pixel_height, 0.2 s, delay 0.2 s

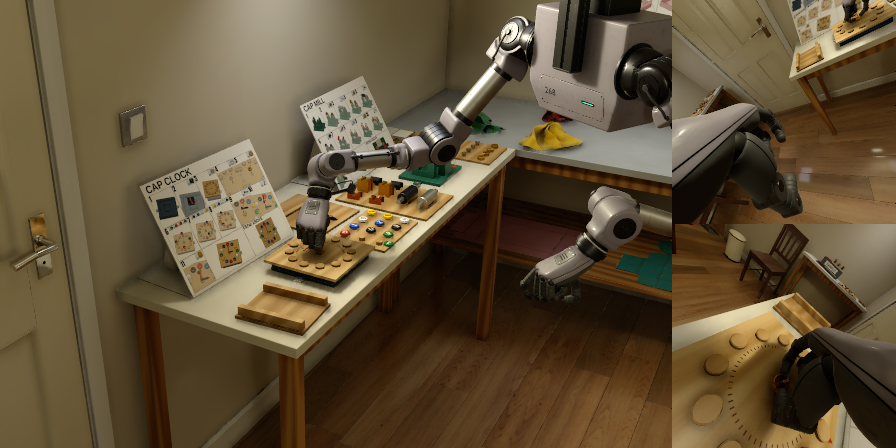R -41 998 1964, 1 100 1, -26 1 -97, 9, tips 15 28 108, 22 61 109, 5 44 67, -12 41 60, -27 39 54. L 438 864 1464, 0 100 0, 100 0 1, 28, tips 16 -17 109, 24 -76 110, 5 -43 74, -11 -40 66, -27 -38 59. Base. Camera 1037, 0 42 91, 100 0 0

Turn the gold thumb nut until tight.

R319250037500605501491t501507498i499493497m500501496r500501497l500501498 L549304173500500500499t500499500i501500500m500500500r500500500l500500500 B500500500
